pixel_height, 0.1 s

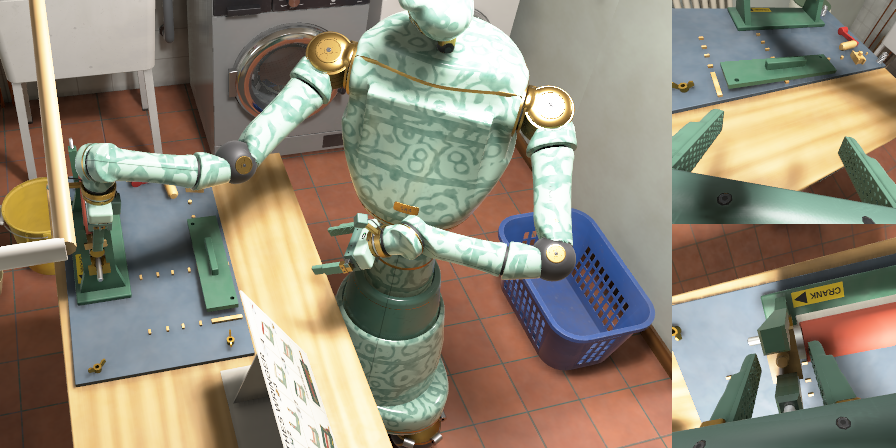R -390 1339 1222, -13 99 -3, -29 0 96, 46. L 103 1359 1242, -81 53 25, 29 -1 96, 110. Base. Camera 1532, 7 71 70, 100 -9 0

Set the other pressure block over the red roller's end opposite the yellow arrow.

R098222234500500500505 L326249173 B500500500
